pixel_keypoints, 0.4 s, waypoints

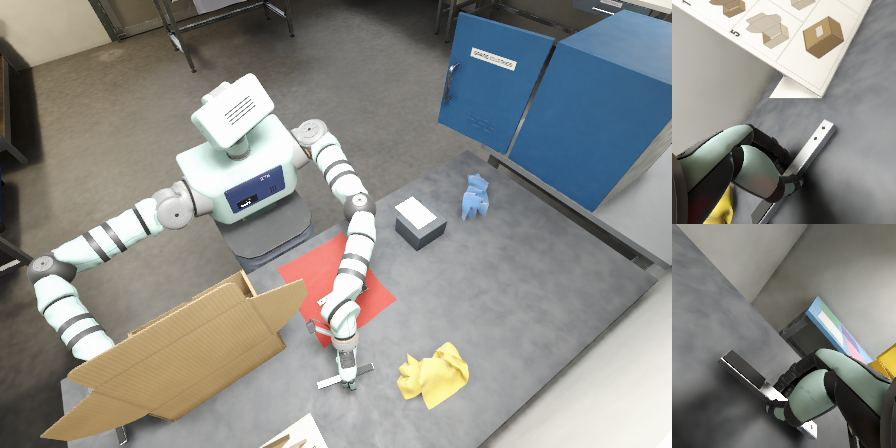R -556 474 834, 7 60 79, -85 45 -27, 12, tips 13 25 104, 17 48 105, 3 50 105. L 28 386 848, 8 61 79, -17 -77 61, 11, tips 15 -26 104, 17 -50 105, 3 -48 105. Base. Camera 925, -7 -60 -79

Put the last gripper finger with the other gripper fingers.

R235761473274771474265779478t500521492i500487494m501493497 L509697482511712481512725489t500481493i500511495m500508496 B500500500
